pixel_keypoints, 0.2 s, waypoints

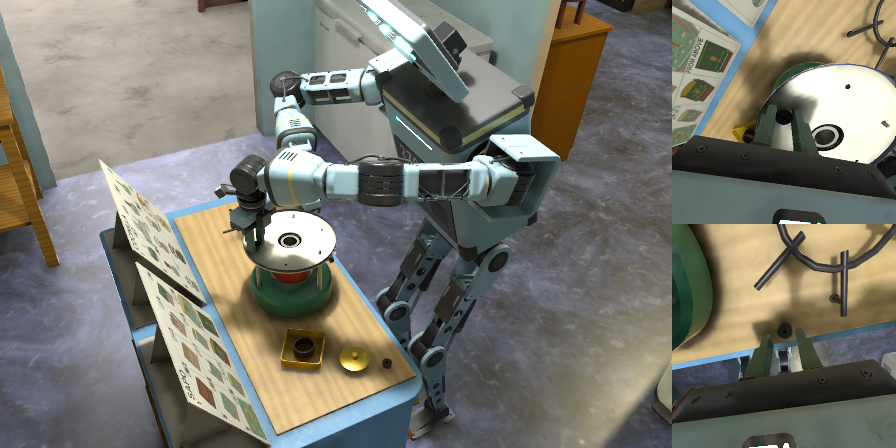R -91 0 1853, -3 77 64, -45 -58 68, 33. L -199 47 1554, -2 77 64, 61 -50 62, 22. Base. Camera 1247, 2 -77 -64

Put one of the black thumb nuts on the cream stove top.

R468450500 L416472502422525497417531506
